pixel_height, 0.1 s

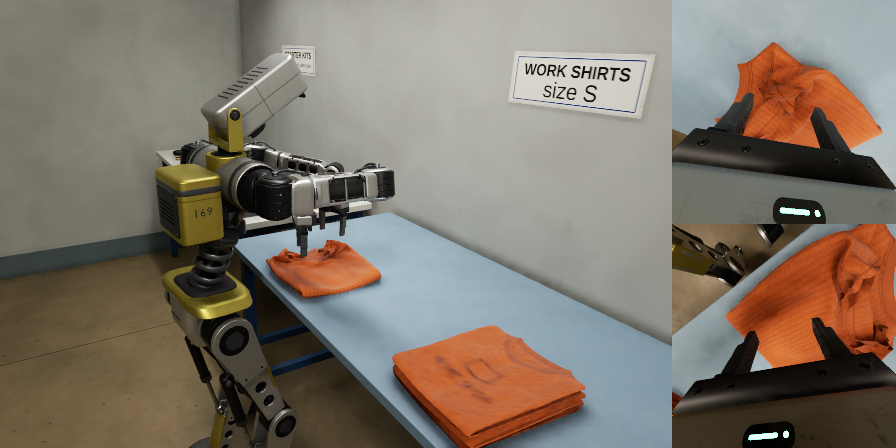R -95 599 1426, 0 100 0, -21 0 98, 75. L -1 614 1635, -1 100 1, 78 1 -63, 80. Base. Camera 724, 1 34 94, 100 -2 0

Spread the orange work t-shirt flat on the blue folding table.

R297243128500492500500 L331230102500508500500 B500500500
